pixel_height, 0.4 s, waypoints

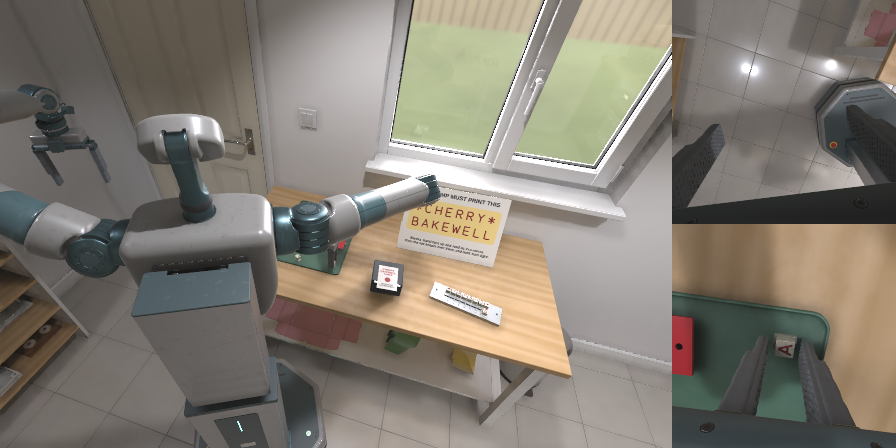R 27 1078 944, 0 100 0, -29 0 -96, 32. L -784 655 893, 0 100 0, 98 0 18, 128. Base. Camera 1112, 3 67 74, 100 -4 0

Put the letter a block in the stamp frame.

R332261030500500500500 L082178456 B500500500
